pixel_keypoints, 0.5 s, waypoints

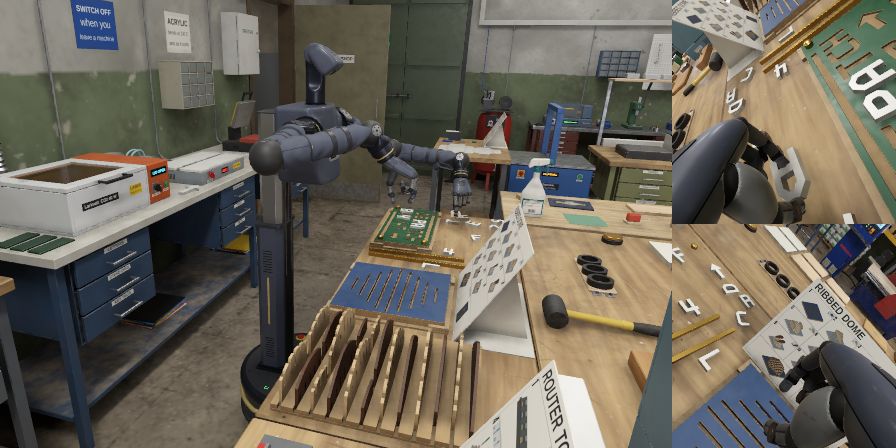R 197 -74 1410, -2 95 32, 100 2 1, 19, tips 15 23 125, 15 71 125, 6 44 74, -10 40 66, -21 39 59. L 500 -55 1979, -2 95 30, 14 -29 95, 22, tips 15 -20 124, 15 -70 125, 6 -45 63, -10 -42 56, -22 -42 52. Base. Camera 653, 2 -95 -32

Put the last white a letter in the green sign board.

R567402500556462500572462500t500499499i500500500m500500500r500500500l500500500 L597433520596473514592474527t501491498i501508498m500501500r500500500l501501501 B500500500
